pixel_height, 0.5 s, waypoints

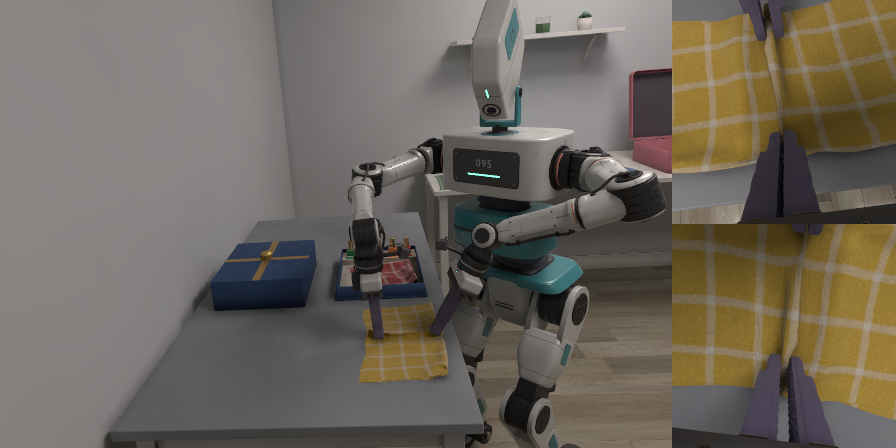R 54 627 1117, 7 100 0, -5 0 -100, 9. L 193 624 1109, -47 88 3, 6 0 100, 2. Base. Camera 648, -2 29 96, 100 8 0

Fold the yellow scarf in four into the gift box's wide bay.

R377325037500500500497 L435321040500500500498 B500500500
